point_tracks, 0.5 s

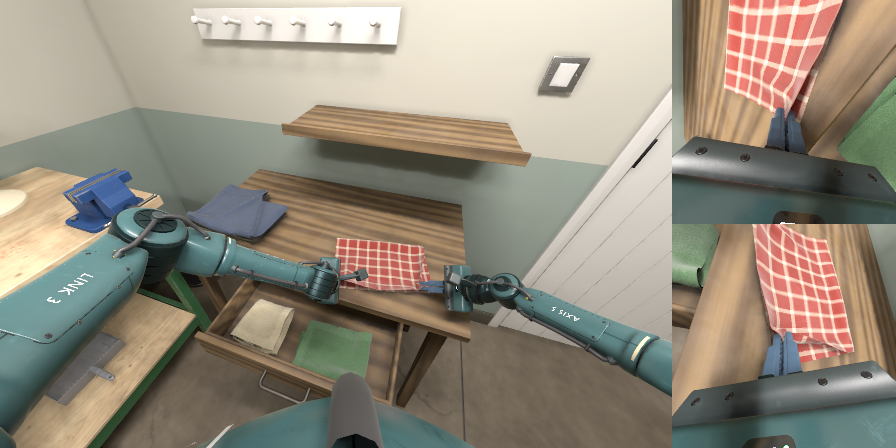R 251 175 704, -58 15 80, 6 -97 22, 2. L 0 157 720, 16 18 97, -6 98 -17, 2. Base. Head 3 40. Camera 1374, 0 -76 -64
0: (466.7, 287.6, 0.608)
1: (424.1, 289.1, 0.701)
2: (423.9, 281.1, 0.706)
10: (326.7, 279.3, 0.604)
11: (334.6, 281.3, 0.719)
12: (335.1, 273.6, 0.722)
base: (0.000, 0.000, 0.000)
head: (0.052, 0.700)

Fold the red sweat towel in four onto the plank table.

0: (468.6, 288.1, 0.605)
1: (425.7, 292.3, 0.697)
2: (425.4, 278.8, 0.705)
10: (326.6, 279.7, 0.600)
11: (334.3, 284.6, 0.713)
12: (335.1, 271.5, 0.720)
